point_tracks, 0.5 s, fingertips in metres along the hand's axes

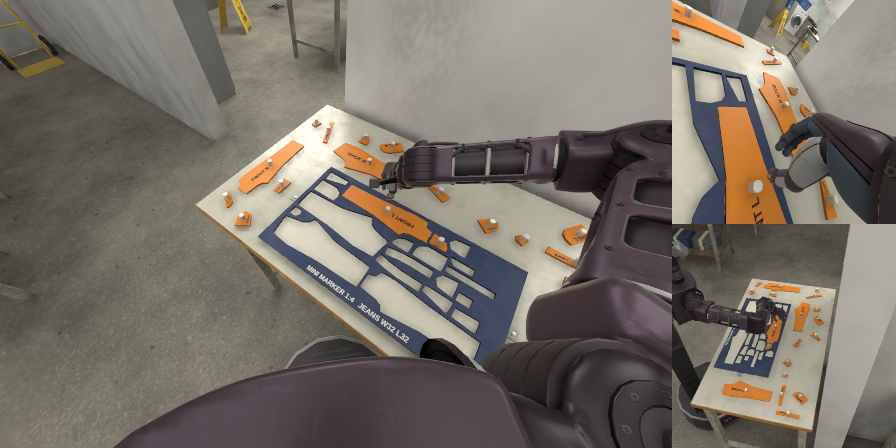R 135 -84 618, 1 55 84, -4 -84 55, 23, tips 12 22 104, 20 57 105, 6 57 105, -8 33 53, -18 33 49. Base. Camera 1346, 0 -53 -85
0: (396.8, 153.8, 0.517)
1: (388.3, 196.8, 0.606)
2: (385.7, 184.1, 0.629)
3 thumb: (0.012, 0.022, 0.104)
4 index: (0.020, 0.057, 0.105)
5 middle: (0.006, 0.057, 0.105)
6 ring: (-0.008, 0.033, 0.053)
7 little: (-0.018, 0.033, 0.049)
base: (0.000, 0.000, 0.000)

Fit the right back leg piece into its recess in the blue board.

0: (380.2, 120.6, 0.587)
1: (371.6, 162.8, 0.677)
2: (375.9, 153.1, 0.699)
3 thumb: (0.012, 0.021, 0.104)
5 middle: (0.006, 0.058, 0.105)
6 ring: (-0.008, 0.034, 0.055)
7 little: (-0.018, 0.033, 0.050)
